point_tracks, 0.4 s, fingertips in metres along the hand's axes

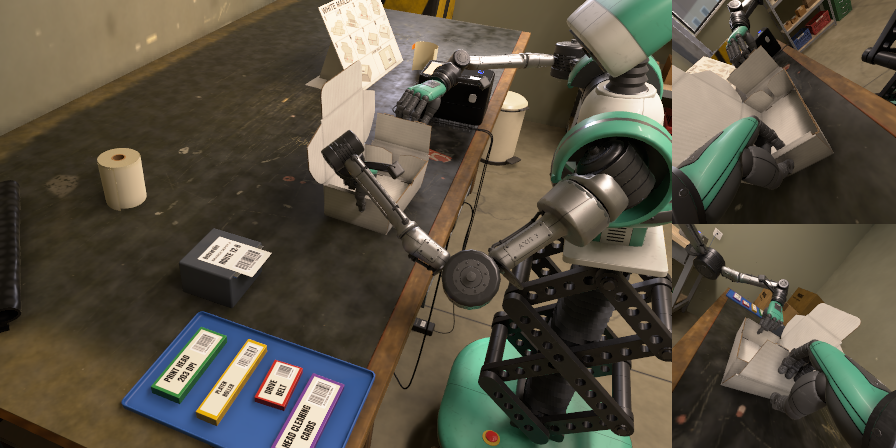R 200 -241 1425, -37 91 21, -56 -3 -83, 30, tips 15 25 125, 21 69 125, 4 69 125, -13 70 122, -28 73 109. L 59 -43 1239, -4 77 64, -38 58 -72, 0, tips 16 -39 123, 16 -57 124, 6 -45 62, -11 -43 56, -22 -42 51. Base. Camera 748, 5 -81 -59
0: (432.6, 82.8, 1.400)
1: (417.9, 129.8, 1.446)
2: (409.2, 126.4, 1.404)
3 thumb: (0.015, 0.025, 0.125)
4 index: (0.021, 0.069, 0.125)
5 middle: (0.004, 0.069, 0.125)
6 ring: (-0.013, 0.070, 0.122)
7 little: (-0.028, 0.073, 0.109)
10: (365.6, 157.7, 1.163)
11: (360.2, 206.1, 1.232)
12: (363.4, 201.0, 1.247)
13 thumb: (0.016, -0.039, 0.123)
14 index: (0.016, -0.057, 0.124)
15 middle: (0.006, -0.045, 0.062)
16 ring: (-0.011, -0.043, 0.056)
17 little: (-0.022, -0.042, 0.051)
base: (0.000, 0.000, 0.000)

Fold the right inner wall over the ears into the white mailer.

0: (418.7, 102.0, 1.374)
1: (405.6, 149.7, 1.420)
2: (397.5, 147.5, 1.375)
3 thumb: (0.015, 0.024, 0.125)
4 index: (0.021, 0.070, 0.126)
5 middle: (0.003, 0.071, 0.125)
7 little: (-0.027, 0.072, 0.109)
10: (365.2, 158.9, 1.165)
11: (359.9, 207.2, 1.234)
12: (363.1, 202.1, 1.249)
13 thumb: (0.020, -0.062, 0.112)
14 index: (0.020, -0.035, 0.113)
17 little: (-0.021, -0.042, 0.052)
